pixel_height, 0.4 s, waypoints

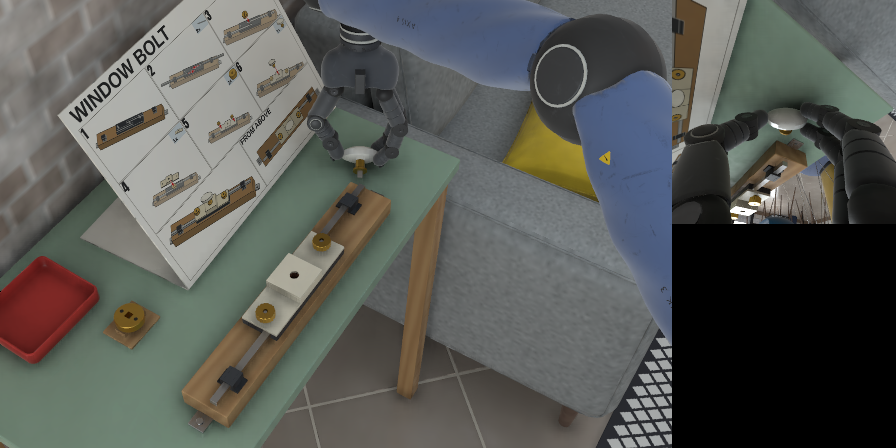R 35 962 942, -1 97 -23, 100 0 -2, 42, tips 0 -32 176, 15 30 177, -15 34 178. Base. Camera 992, 0 77 64, 100 0 0

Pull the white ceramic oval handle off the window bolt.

R357148030500500500507t500496500i500505500m500504500 B500500500
